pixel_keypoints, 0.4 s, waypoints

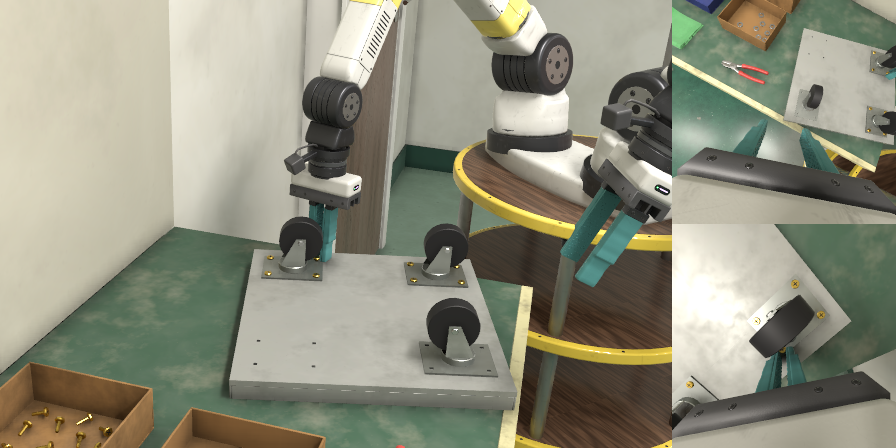R -27 48 1416, -8 93 36, -88 -24 42, 11. L 299 46 1007, -46 82 35, -2 -40 92, 56. Camera 655, 6 -92 -40

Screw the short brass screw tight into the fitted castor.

R491443497491549490478534506 L800432500
